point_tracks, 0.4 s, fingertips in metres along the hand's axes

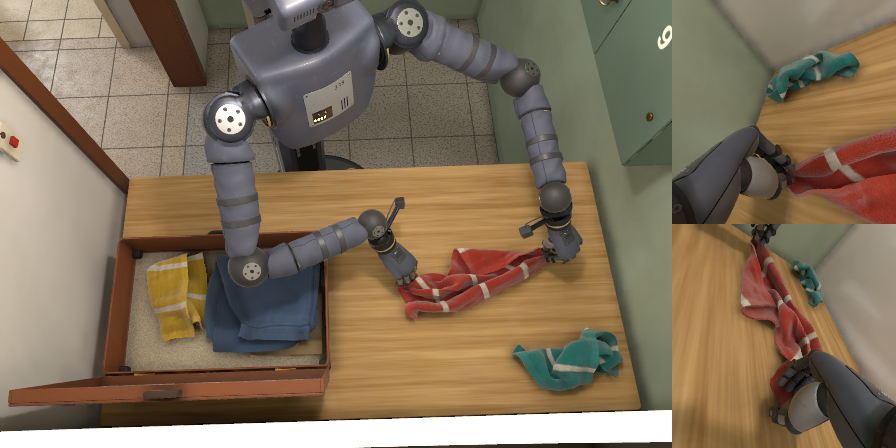R 173 119 1430, -4 36 93, 80 57 -19, 28, tips 16 25 125, 21 68 125, 4 68 126, -13 68 122, -27 71 109. L 563 83 1382, -2 30 95, -62 -75 22, 0, tips 14 -37 125, 22 -51 126, 4 -51 126, -13 -47 122, -28 -49 109. Base. Camera 1402, -2 -35 -94
0: (404.9, 253.1, 1.318)
1: (390.7, 261.2, 1.434)
2: (405.0, 271.5, 1.425)
3 thumb: (0.016, 0.025, 0.125)
4 index: (0.021, 0.068, 0.125)
5 middle: (0.004, 0.068, 0.126)
6 ring: (-0.013, 0.068, 0.122)
7 little: (-0.027, 0.071, 0.109)
10: (567.1, 242.3, 1.268)
11: (544.2, 251.5, 1.384)
12: (549.6, 257.2, 1.380)
13 thumb: (0.014, -0.037, 0.125)
14 index: (0.022, -0.051, 0.126)
15 middle: (0.004, -0.051, 0.126)
16 ring: (-0.013, -0.047, 0.122)
17 little: (-0.028, -0.049, 0.109)
base: (0.000, 0.000, 0.000)

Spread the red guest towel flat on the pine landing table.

0: (404.7, 253.4, 1.321)
1: (390.2, 261.2, 1.437)
2: (404.8, 271.7, 1.428)
4 index: (0.021, 0.070, 0.126)
5 middle: (0.004, 0.068, 0.125)
6 ring: (-0.013, 0.069, 0.121)
10: (572.1, 239.0, 1.275)
11: (548.7, 248.1, 1.391)
12: (554.0, 253.8, 1.387)
13 thumb: (0.022, -0.084, 0.097)
14 index: (0.017, -0.024, 0.111)
15 middle: (0.005, -0.036, 0.118)
